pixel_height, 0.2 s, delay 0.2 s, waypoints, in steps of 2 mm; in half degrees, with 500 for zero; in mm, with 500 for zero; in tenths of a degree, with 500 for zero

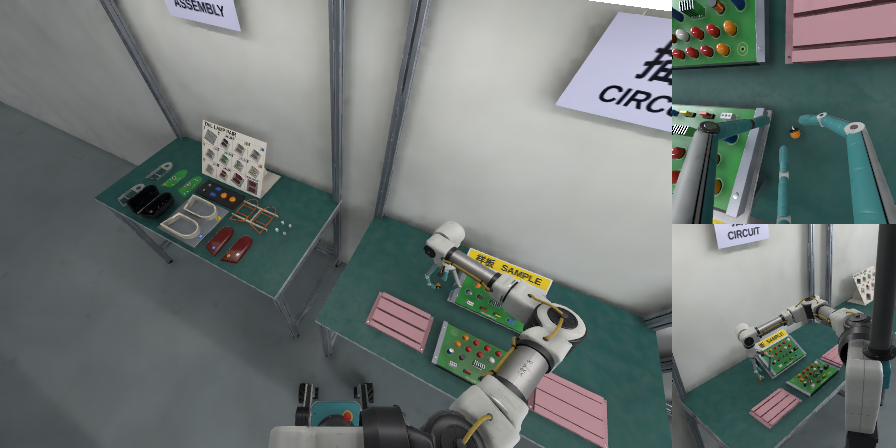R 429 1049 447, 18 96 -20, -50 27 82, 52, tips 0 -31 200, 28 16 200, -29 16 199. Base. Camera 1880, 0 81 58, 100 0 0

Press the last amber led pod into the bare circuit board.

R441281412515510511490t500502500i498499500m502499500 B500500500
